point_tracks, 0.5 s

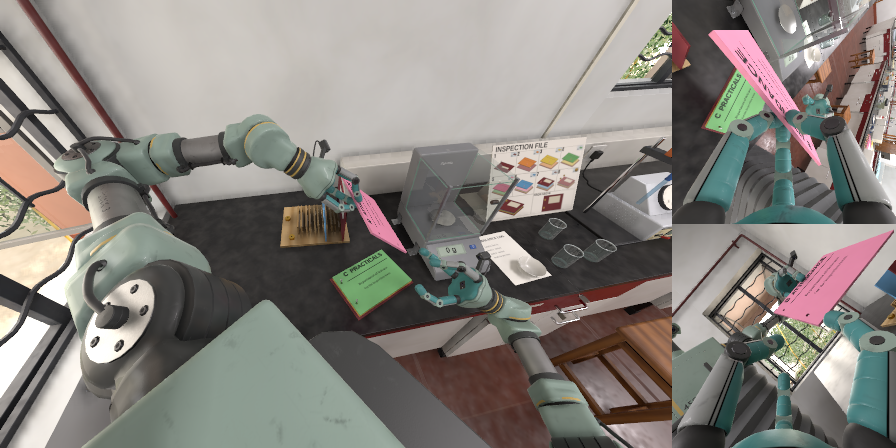R 219 94 510, -84 -52 -14, -44 52 73, 68, tips 0 -8 146, 52 26 146, -52 30 147. L 44 -55 539, 75 41 52, 64 -64 -41, 0, tips 0 10 146, 4 -5 146, -6 -5 145. Base. Head 43 45. Camera 1529, 0 -70 -71
0: (471.2, 289.5, 0.527)
1: (446.8, 256.3, 0.478)
2: (417.5, 271.3, 0.543)
3: (0.000, -0.008, 0.146)
4: (0.052, 0.026, 0.146)
5: (-0.052, 0.030, 0.147)
10: (313.4, 174.0, 0.476)
11: (355.9, 197.3, 0.535)
12: (350.3, 203.1, 0.543)
13: (0.000, 0.010, 0.146)
14: (0.004, -0.005, 0.146)
15: (-0.006, -0.005, 0.145)
base: (0.000, 0.000, 0.000)
head: (0.750, 0.787)

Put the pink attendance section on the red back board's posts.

0: (471.2, 289.5, 0.527)
1: (446.9, 256.3, 0.479)
2: (417.6, 271.3, 0.543)
10: (313.1, 194.0, 0.449)
11: (364.3, 226.9, 0.450)
12: (351.5, 236.5, 0.481)
13: (0.000, -0.013, 0.131)
14: (-0.022, 0.013, 0.122)
15: (0.020, 0.012, 0.123)
